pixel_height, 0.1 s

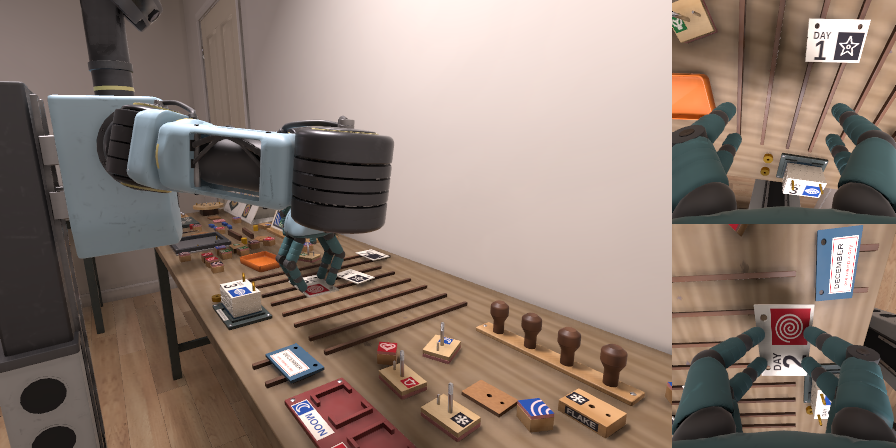R -51 248 672, 0 100 -1, -87 0 -49, 38, tips 19 -26 131, 19 27 131, -19 27 131, -19 -27 131. L -85 232 946, 0 100 1, 66 1 -75, 94, tips 18 55 131, 19 -56 131, -19 -55 131, -19 55 131. Base. Camera 357, -1 22 98, 100 4 0

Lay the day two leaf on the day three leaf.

R291267110501498500485t500507499i500490497m500490497r500510497 L304232125500500500501t500500500i500500500m500500500r500500500 B500500500
